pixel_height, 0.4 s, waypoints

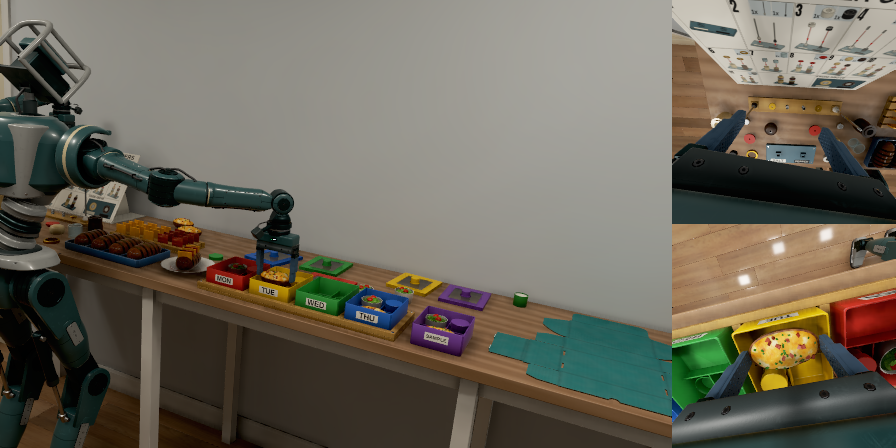R -120 511 1512, 1 100 1, -91 0 41, 94. L -1075 306 2279, 0 100 0, 82 0 -57, 102. Base. Camera 585, 2 23 97, 100 -10 0

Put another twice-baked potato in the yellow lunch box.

R274283044500500500498 L061143279 B500500500
